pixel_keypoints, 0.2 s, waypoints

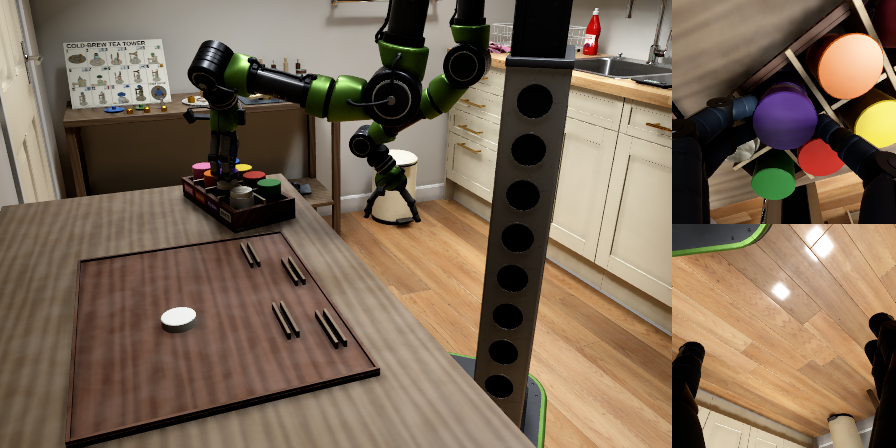R 162 -27 1719, 8 85 52, -93 -12 34, 126, tips 0 -75 146, 12 74 147, -12 74 147. L -232 -114 1263, -4 93 38, 12 -37 92, 41, tips 0 31 145, 12 -27 146, -12 -27 146. Base. Camera 1308, 0 -92 -39

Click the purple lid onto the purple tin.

R553429500i500500500m500500500 L390341501394419496388429507t500476493i500519495m500520494 B500500500
